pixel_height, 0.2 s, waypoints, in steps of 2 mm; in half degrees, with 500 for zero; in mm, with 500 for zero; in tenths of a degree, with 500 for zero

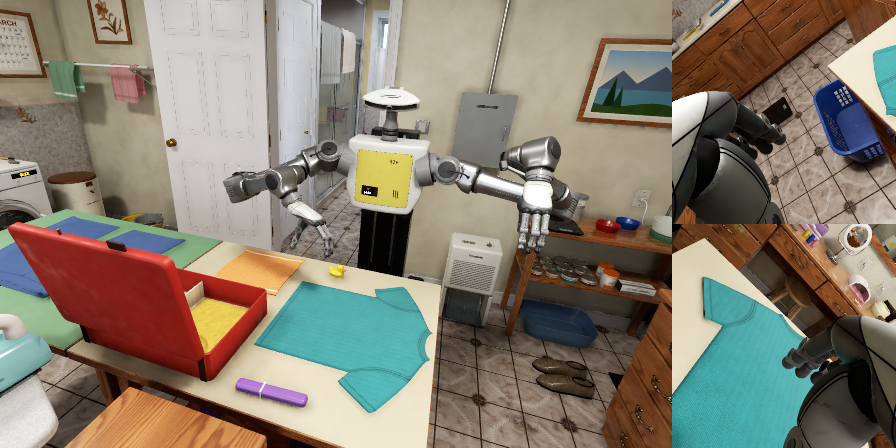R -54 505 965, -1 98 -20, 93 -6 -37, 104, tips 9 -10 133, 25 112 135, 6 113 135, -11 113 131. L 507 378 832, 0 100 0, 31 0 95, 104, tips 9 10 133, 25 -112 135, 6 -113 135, -11 -113 131. Base. Camera 1497, 2 40 92, 100 -4 0

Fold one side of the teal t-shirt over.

R315243492522493500500t500500500i500500500m500500500r500500500 L521236560500500500500 B500500500
